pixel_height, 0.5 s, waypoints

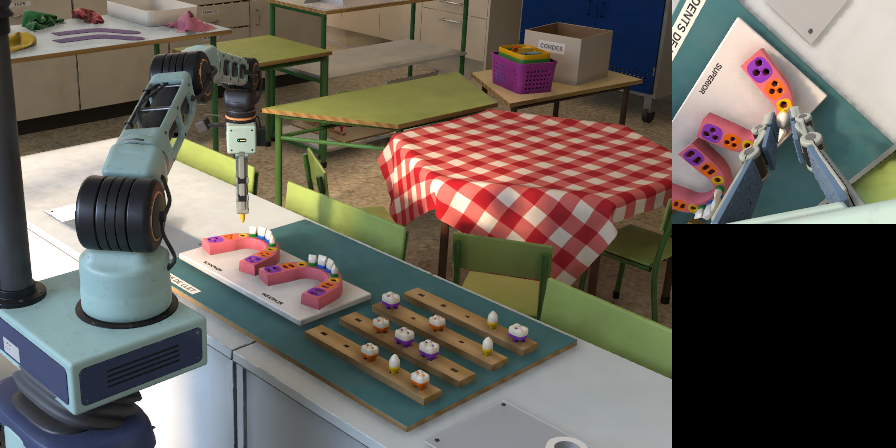R -183 753 2012, 1 100 0, -12 0 99, 16. Base. Camera 882, 1 37 93, 100 -2 0

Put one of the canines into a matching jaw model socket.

R242207115500500500494 B500500500
